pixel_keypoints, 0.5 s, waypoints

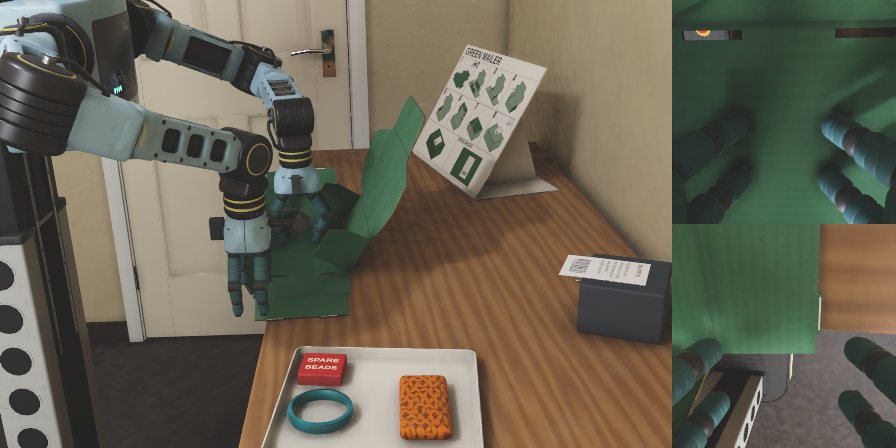R -125 101 1177, 3 89 45, 3 45 -89, 70, tips 18 -43 131, 19 43 131, -19 42 131, -19 -43 131. L -66 17 1468, 5 94 34, 100 -5 -1, 42, tips 19 29 131, 19 -29 131, -19 -29 131, -19 29 131. Base. Camera 534, -5 -94 -34

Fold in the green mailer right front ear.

R378498514372571518385624524t500500499i500501500m500501500 L460429503482519503444521503t500502500i500493501m500493501r500501500 B500500500
